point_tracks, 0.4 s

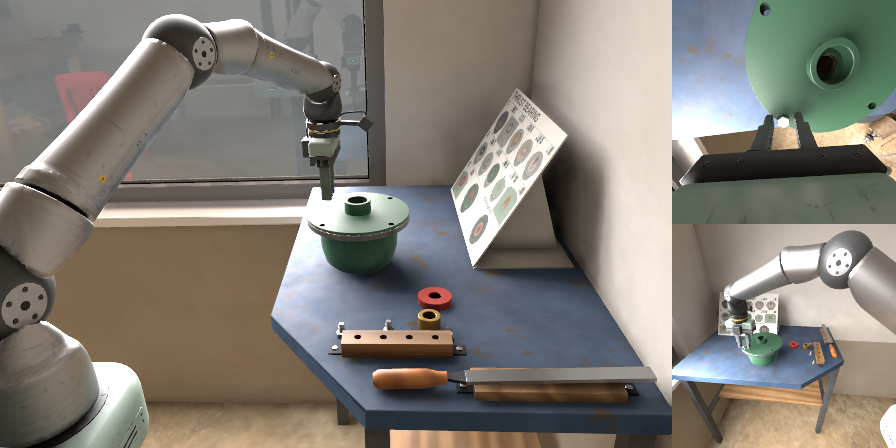R -17 -69 1180, 5 91 42, -14 42 -90, 29. Camera 553, -5 -91 -41
0: (323.4, 133.8, 1.130)
1: (328.7, 185.7, 1.202)
2: (325.2, 194.4, 1.158)

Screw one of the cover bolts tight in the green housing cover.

0: (323.2, 133.6, 1.131)
1: (331.1, 188.7, 1.185)
2: (322.7, 190.8, 1.176)
